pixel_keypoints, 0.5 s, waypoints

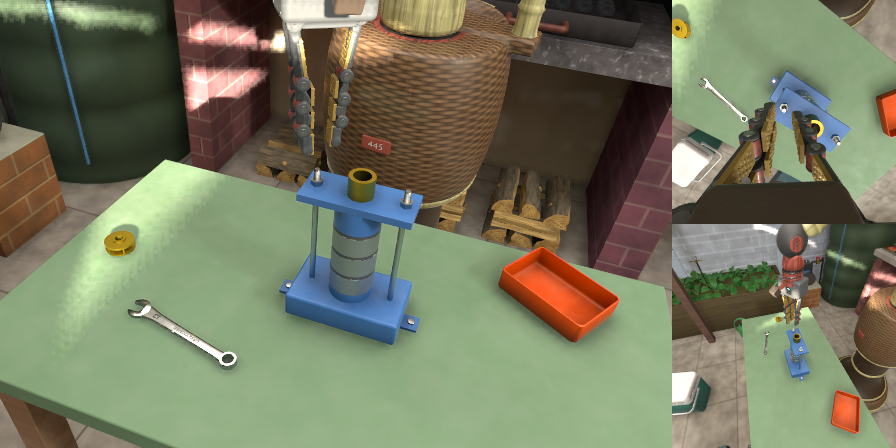R -19 -104 601, -6 78 63, 96 -13 25, 21. Camera 547, 6 -78 -62

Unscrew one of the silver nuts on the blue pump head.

R487202510463367511500365506
